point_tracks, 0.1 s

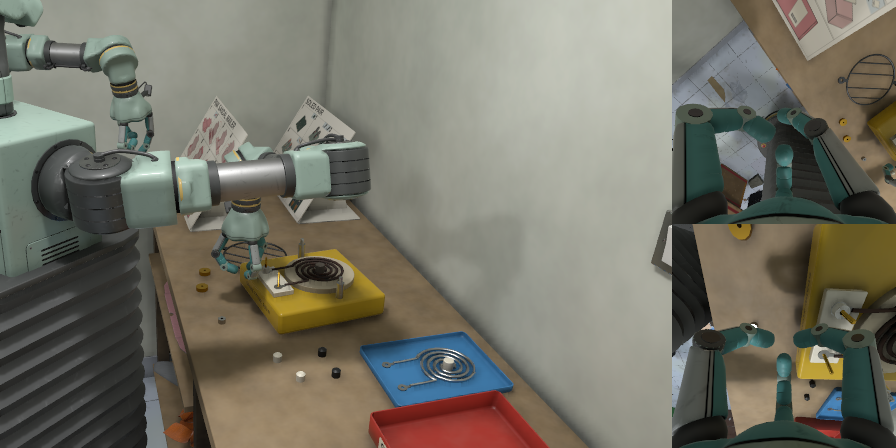R -192 103 1389, -8 91 40, 100 8 2, 24, tips 0 -20 132, 17 10 132, -17 10 133. L -475 -182 1616, 5 80 59, 97 -19 17, 10, tips 0 -1 147, 16 -9 108, -17 -9 108. Base. Camera 756, 8 -91 -40
0: (244.6, 219.9, 1.341)
1: (232.6, 271.6, 1.389)
2: (253.8, 273.1, 1.390)
3: (0.000, -0.020, 0.132)
4: (0.017, 0.010, 0.132)
5: (-0.017, 0.010, 0.133)
10: (128.1, 103.4, 1.545)
11: (146.1, 147.3, 1.619)
12: (133.6, 149.4, 1.614)
13: (0.000, -0.001, 0.147)
14: (0.016, -0.009, 0.108)
15: (-0.017, -0.009, 0.108)
base: (0.000, 0.000, 0.000)

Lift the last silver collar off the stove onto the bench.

0: (259.8, 199.1, 1.364)
1: (247.5, 250.6, 1.412)
2: (268.5, 252.2, 1.412)
3: (0.000, -0.021, 0.132)
5: (-0.017, 0.010, 0.132)
14: (0.016, -0.010, 0.109)
